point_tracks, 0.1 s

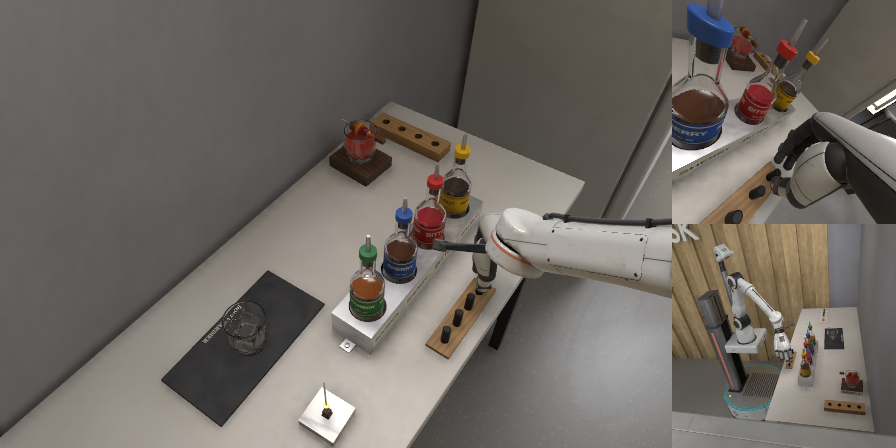R 283 98 1043, 3 67 74, 25 -72 64, 21, tips 21 45 177, 34 88 178, 9 87 178, -14 57 93, -31 56 84. Base. Camera 916, -3 -67 -74
0: (494.4, 233.0, 0.954)
1: (481.8, 282.6, 1.030)
2: (483.5, 265.9, 1.057)
3: (0.021, 0.045, 0.177)
4: (0.034, 0.088, 0.178)
5: (0.009, 0.087, 0.178)
6: (-0.014, 0.057, 0.093)
7: (-0.031, 0.056, 0.084)
base: (0.000, 0.000, 0.000)

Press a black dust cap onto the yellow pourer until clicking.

0: (493.3, 238.6, 0.964)
1: (480.9, 287.3, 1.040)
2: (482.5, 270.7, 1.066)
6: (-0.014, 0.057, 0.094)
7: (-0.030, 0.056, 0.085)
